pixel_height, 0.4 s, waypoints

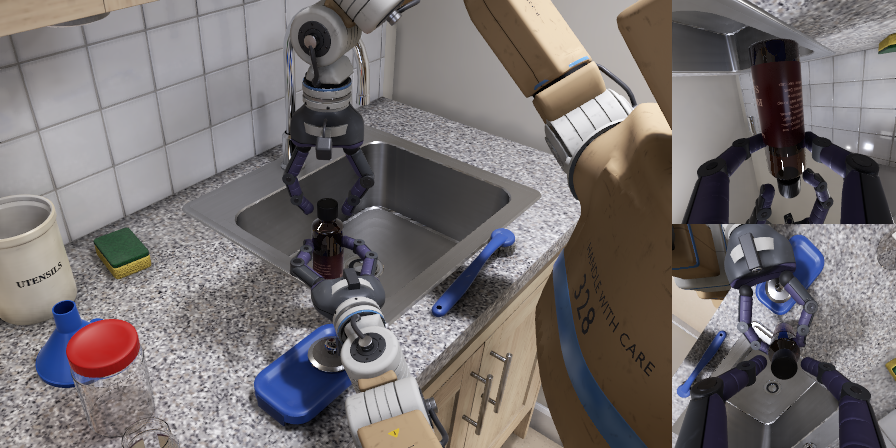R -8 453 704, 0 100 0, -100 0 8, 37, tips 0 -27 146, 0 27 147. L -7 518 699, -23 2 97, -97 -6 -23, 36, tips 0 27 145, 0 -26 146. Camera 832, 0 57 82, 100 -1 0

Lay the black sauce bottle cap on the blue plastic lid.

R326204379500500500474t500508500i500492500 L328244314500500500485t500466484i500544476
